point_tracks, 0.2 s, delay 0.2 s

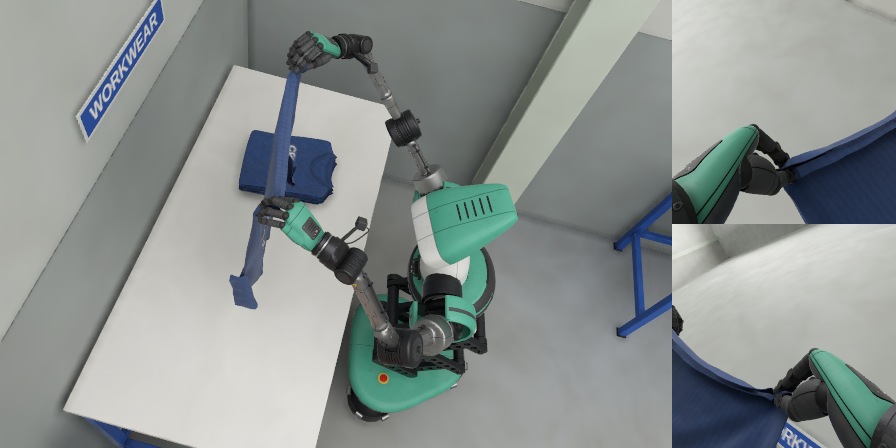R -101 -397 1432, -78 62 -5, -18 -31 -93, 0, tips 14 39 124, 21 49 125, 6 49 126, -13 47 122, -28 49 109. L -146 -39 1219, -84 -25 49, 22 66 72, 0, tips 15 -37 126, 21 -52 126, 9 -52 127, -12 -47 122, -28 -49 109. Base. Camera 2623, 12 -52 -85
0: (332.3, 39.3, 1.439)
1: (296.4, 69.8, 1.442)
2: (294.4, 65.3, 1.423)
3: (0.014, 0.039, 0.124)
4: (0.021, 0.049, 0.125)
5: (0.006, 0.049, 0.126)
6: (-0.013, 0.047, 0.122)
7: (-0.028, 0.049, 0.109)
10: (312.7, 218.7, 1.160)
11: (269.0, 208.3, 1.226)
12: (266.2, 202.0, 1.211)
13: (0.015, -0.037, 0.126)
14: (0.021, -0.052, 0.126)
15: (0.009, -0.052, 0.127)
16: (-0.012, -0.047, 0.122)
17: (-0.028, -0.049, 0.109)
base: (0.000, 0.000, 0.000)

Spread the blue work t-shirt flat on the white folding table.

0: (347.4, 49.2, 1.466)
1: (312.0, 78.9, 1.469)
2: (310.3, 74.7, 1.450)
3: (0.019, 0.071, 0.109)
4: (0.019, 0.031, 0.116)
5: (0.005, 0.038, 0.120)
7: (-0.027, 0.049, 0.109)
10: (332.5, 227.4, 1.186)
11: (288.6, 216.7, 1.251)
12: (286.0, 210.7, 1.237)
13: (0.019, -0.074, 0.108)
14: (0.019, -0.034, 0.117)
15: (0.005, -0.039, 0.120)
